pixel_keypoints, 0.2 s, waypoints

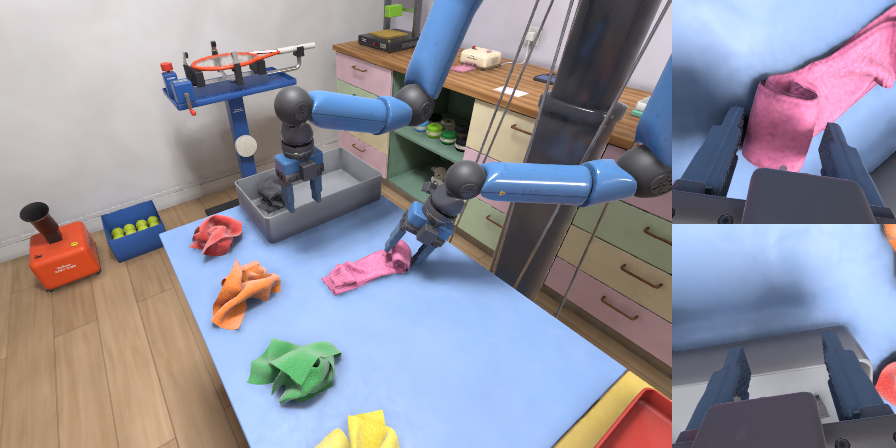R -76 -54 852, 3 79 62, -83 36 -42, 60. L 154 64 841, -42 66 62, -89 -44 -14, 63. Base. Camera 607, -3 -79 -62

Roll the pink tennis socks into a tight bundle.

R462394500 L595491505551533505579553504 B500500500
